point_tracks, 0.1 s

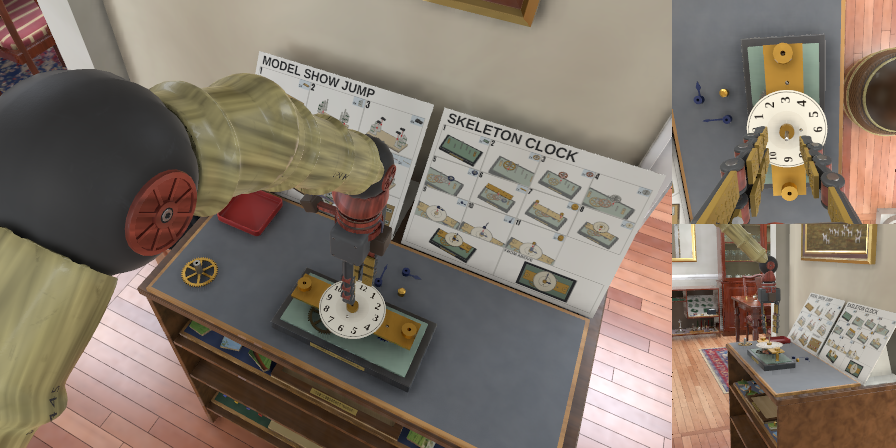R 33 101 870, 0 63 78, -46 69 -56, 35. Base. Camera 895, 1 -64 -77
0: (356.8, 240.1, 0.777)
1: (361.5, 270.8, 0.885)
2: (347.1, 295.6, 0.855)
base: (0.000, 0.000, 0.000)

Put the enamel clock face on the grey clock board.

0: (354.4, 249.6, 0.791)
1: (358.8, 279.3, 0.899)
2: (344.5, 303.8, 0.868)
